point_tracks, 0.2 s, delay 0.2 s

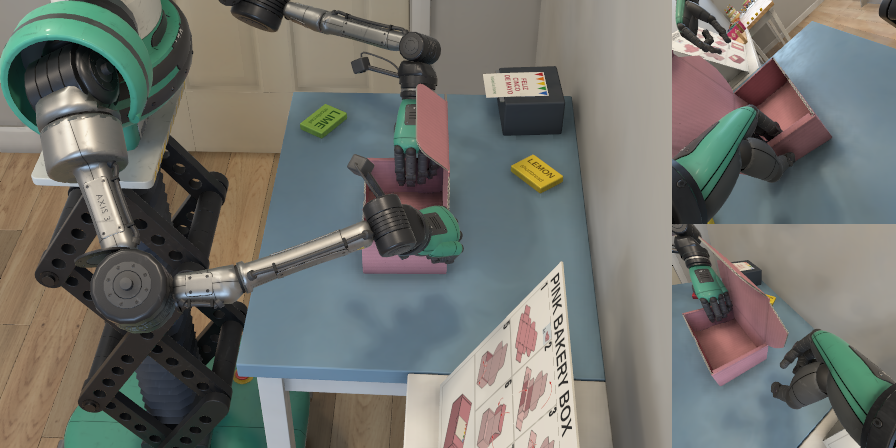R 118 34 1551, -17 42 89, 87 -36 34, 12, tips 15 28 124, 15 66 125, 7 43 74, -10 40 66, -21 39 60. L 121 -84 1852, 2 78 63, 11 -63 77, 3, tips 16 -36 123, 21 -54 126, 4 -54 125, -12 -54 121, -28 -55 108. Base. Camera 2080, -5 -74 -67
0: (436.3, 210.8, 1.445)
1: (406.1, 250.5, 1.546)
2: (424.6, 242.4, 1.557)
3: (0.015, 0.028, 0.124)
4: (0.015, 0.066, 0.125)
5: (0.007, 0.043, 0.074)
6: (-0.010, 0.040, 0.066)
7: (-0.021, 0.039, 0.060)
10: (405.9, 117.6, 1.776)
11: (404.5, 171.3, 1.861)
12: (403.8, 179.1, 1.843)
13: (0.016, -0.036, 0.123)
14: (0.021, -0.054, 0.126)
15: (0.004, -0.054, 0.125)
16: (-0.012, -0.054, 0.121)
17: (-0.028, -0.055, 0.108)
base: (0.000, 0.000, 0.000)

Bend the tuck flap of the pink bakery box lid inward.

0: (436.6, 210.9, 1.445)
1: (406.4, 250.6, 1.546)
2: (424.8, 242.5, 1.557)
4: (0.015, 0.067, 0.125)
5: (0.007, 0.044, 0.074)
10: (405.9, 117.8, 1.776)
11: (404.6, 170.9, 1.862)
12: (403.8, 180.0, 1.842)
13: (0.016, -0.035, 0.123)
14: (0.021, -0.057, 0.126)
15: (0.004, -0.057, 0.125)
16: (-0.013, -0.056, 0.121)
17: (-0.028, -0.058, 0.108)
